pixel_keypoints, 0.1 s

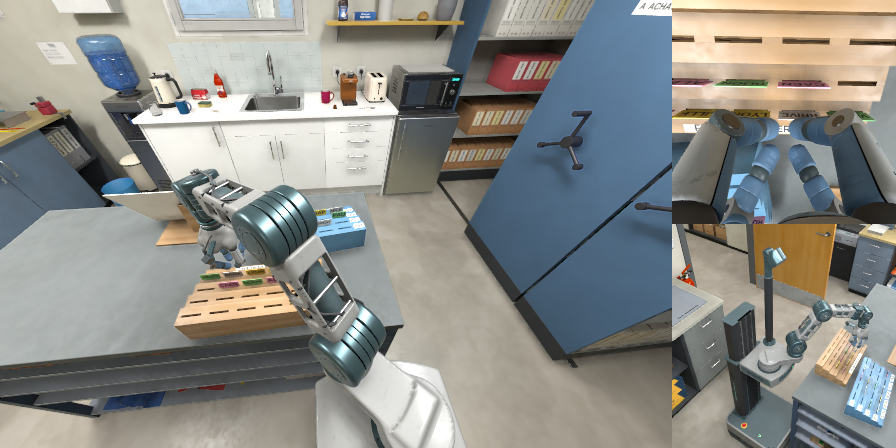R -313 110 694, 0 71 71, -80 -43 42, 21, tips 0 -20 157, 20 0 157, 0 20 157, -20 0 157. Base. Camera 704, 0 -71 -70

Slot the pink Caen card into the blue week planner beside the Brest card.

R374532466394577465384564472t500499500i501500500m500500500r500500500 B500500500
